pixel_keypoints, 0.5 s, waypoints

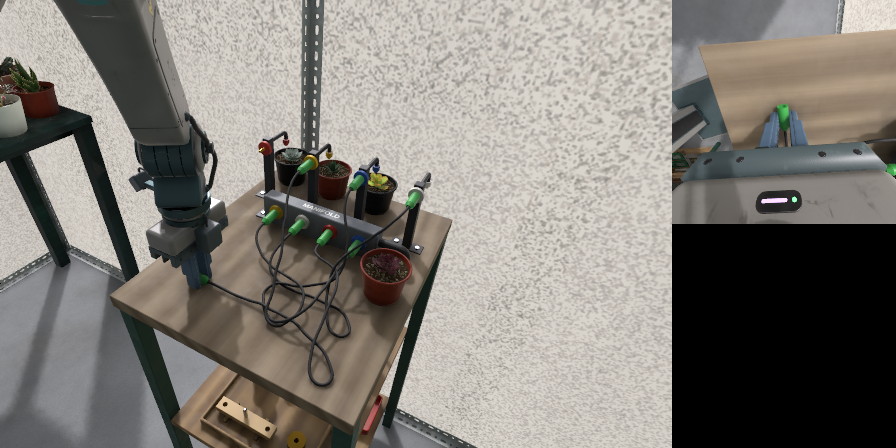R -215 82 638, -6 79 61, 44 -53 73, 14. Camera 477, 6 -79 -61

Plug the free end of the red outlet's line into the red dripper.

R365400500367505507379499486
